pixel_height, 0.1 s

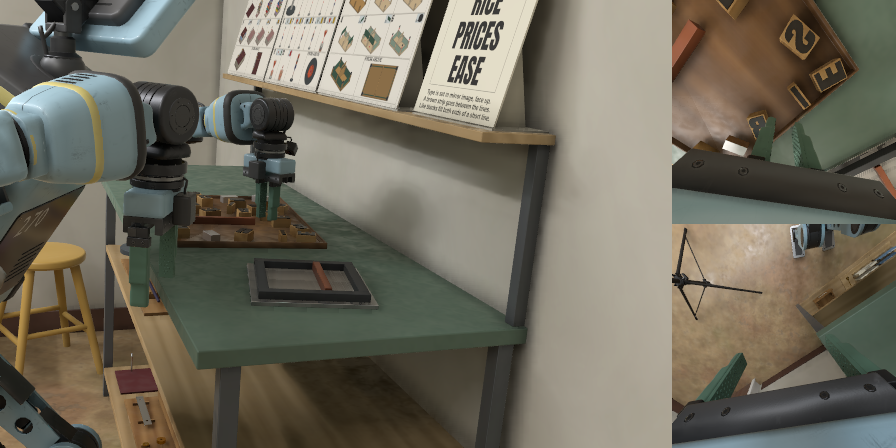R -202 292 904, 0 100 0, 5 0 100, 110. L -120 340 1580, 1 100 0, 75 -1 -66, 24. Base. Camera 410, 2 22 98, 100 -8 0

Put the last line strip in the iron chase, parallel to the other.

R153280118500500500500 L253206069501526501500 B500500500
